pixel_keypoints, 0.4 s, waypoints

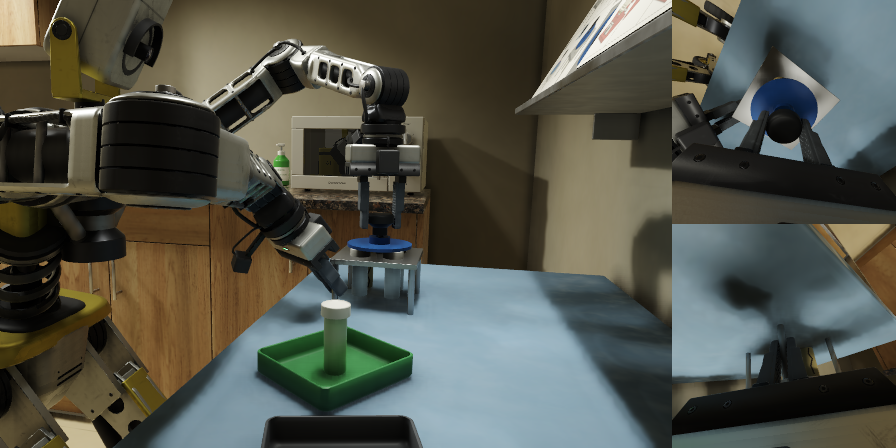R -1 95 778, 52 72 46, -55 -13 82, 10. L 71 -5 806, -2 99 14, 99 0 15, 42. Base. Camera 1062, 2 -99 -15

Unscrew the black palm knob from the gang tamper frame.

R455508500502592505495587494 L545382501567496489520493513 B499500500
